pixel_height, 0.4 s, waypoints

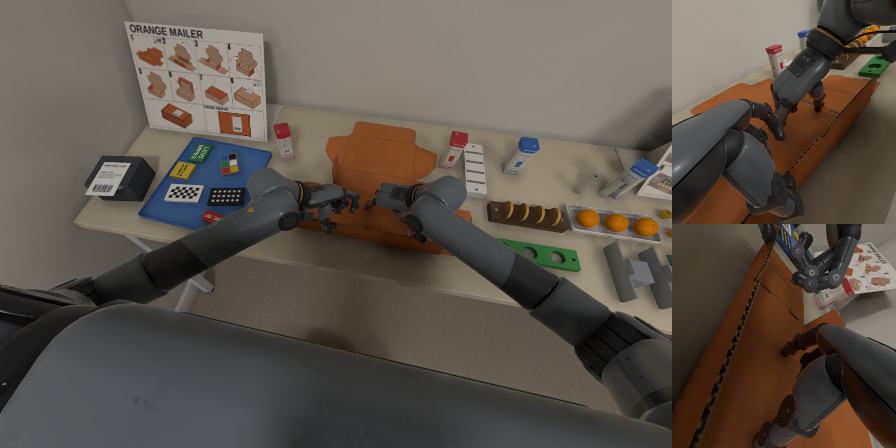R 140 654 420, 9 96 25, -88 -4 48, 67, tips 17 -11 122, 28 100 125, 6 44 75, -13 40 67. L 18 603 360, 36 91 -21, -65 8 -76, 26, tips 18 -18 107, 27 -77 109, 6 -44 75, -13 -40 67. Base. Camera 672, 0 87 50, 100 0 0

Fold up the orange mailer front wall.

R385215000497500498485t504503500i499491502m500500499r500500500 L339209059521476509501t496502500i500500500m500500500r500500500 B500500500
